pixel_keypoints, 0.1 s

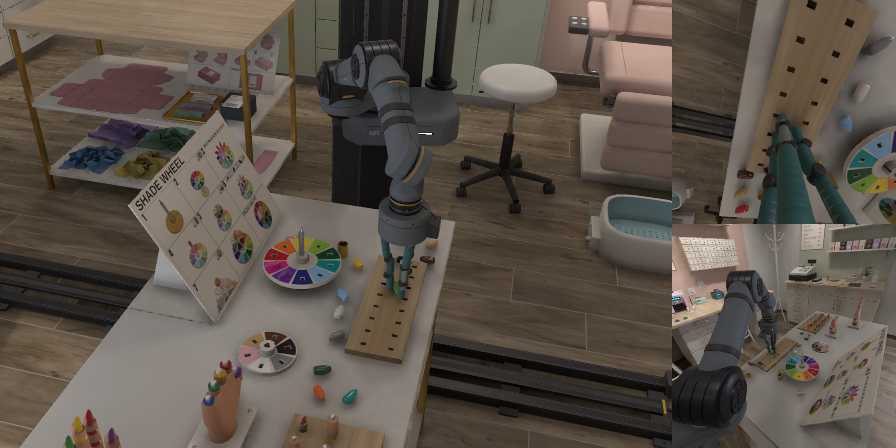R 131 129 1486, -1 82 57, -71 40 -59, 19. Base. Camera 985, 1 -82 -57

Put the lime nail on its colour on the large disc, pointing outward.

R563516500562582496556589503 B500500500
